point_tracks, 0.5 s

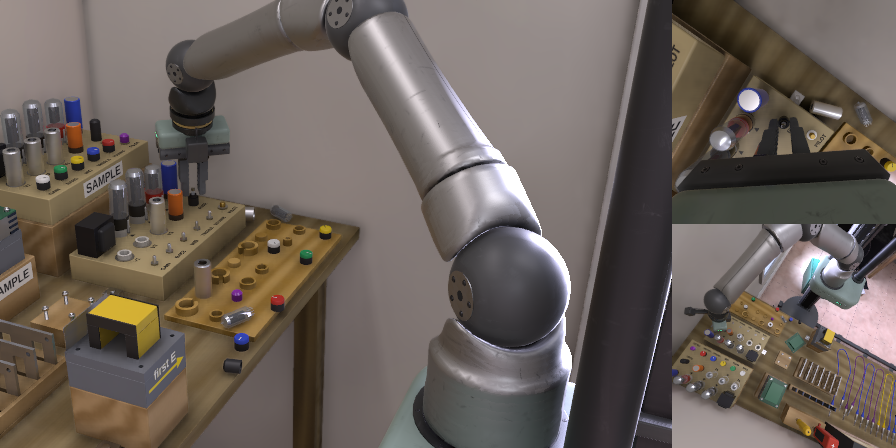R -237 -62 1427, -9 79 61, 95 -12 30, 16. Camera 660, 3 -90 -44
0: (191.6, 123.7, 1.354)
1: (181.4, 186.7, 1.422)
2: (203.1, 184.4, 1.432)

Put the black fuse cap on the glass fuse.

0: (181.2, 110.5, 1.281)
1: (184.5, 173.4, 1.363)
2: (205.3, 164.9, 1.374)
